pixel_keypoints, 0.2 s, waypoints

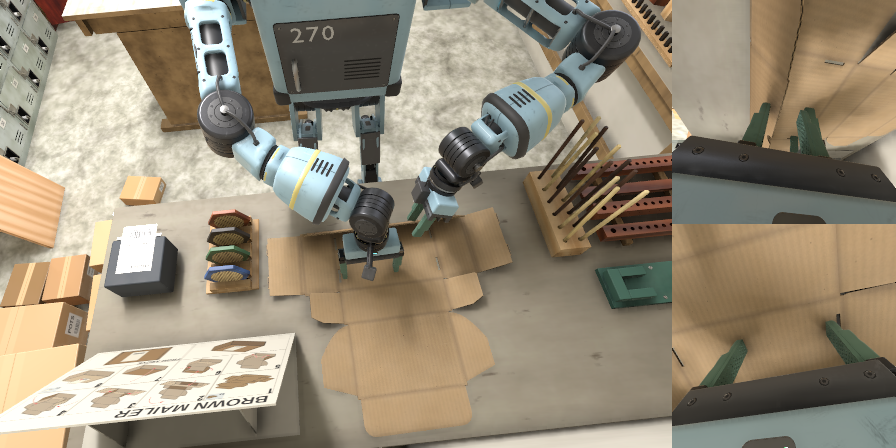R 78 103 874, 6 59 80, -99 13 -3, 106. L 178 0 862, -28 64 72, 11 76 -63, 37. Base. Camera 840, -4 -46 -89

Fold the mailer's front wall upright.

R533525521560560521504573519 L602454515581525507576501506 B500500500
